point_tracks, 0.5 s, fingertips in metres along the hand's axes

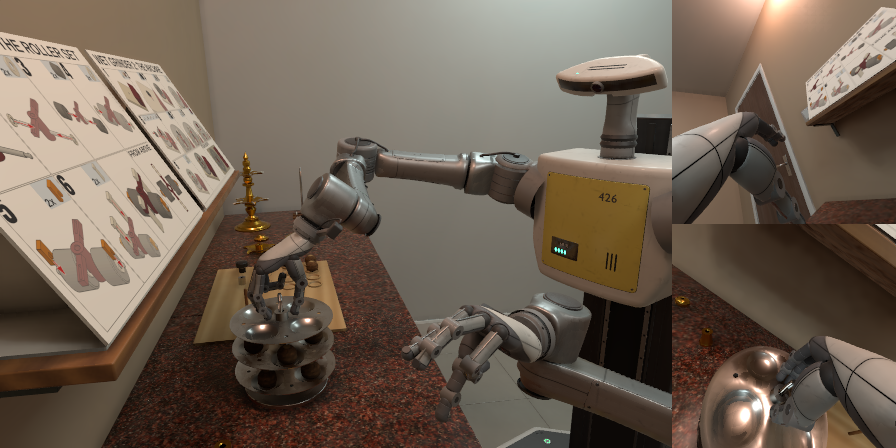R -105 162 904, 5 98 21, -99 8 -11, 34, tips 14 25 134, 25 76 136, 7 76 135, -11 43 71. L 106 178 533, -74 60 -30, 32 71 63, 104, tips 9 10 133, 25 -111 135, 7 -113 136, -11 -44 71. Base. Camera 558, -5 -96 -27
0: (274.9, 247.4, 0.879)
1: (294.1, 307.0, 0.907)
2: (265.5, 309.8, 0.901)
3 thumb: (0.014, 0.025, 0.134)
4 index: (0.025, 0.076, 0.136)
5 middle: (0.007, 0.076, 0.135)
6 ring: (-0.011, 0.043, 0.071)
10: (497.4, 311.4, 0.569)
11: (438.8, 407.1, 0.572)
12: (417.8, 352.0, 0.494)
13 thumb: (0.009, 0.010, 0.133)
14 index: (0.025, -0.111, 0.135)
15 middle: (0.007, -0.113, 0.136)
16 ring: (-0.011, -0.044, 0.071)
base: (0.000, 0.000, 0.000)

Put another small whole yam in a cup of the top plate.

0: (273.3, 229.6, 0.894)
1: (295.8, 288.3, 0.923)
2: (260.8, 291.5, 0.916)
3 thumb: (0.013, 0.019, 0.134)
4 index: (0.025, 0.083, 0.136)
5 middle: (0.007, 0.083, 0.135)
6 ring: (-0.011, 0.044, 0.071)
10: (497.3, 311.5, 0.569)
11: (438.8, 407.2, 0.572)
12: (417.7, 352.1, 0.494)
14 index: (0.026, -0.113, 0.135)
15 middle: (0.006, -0.113, 0.136)
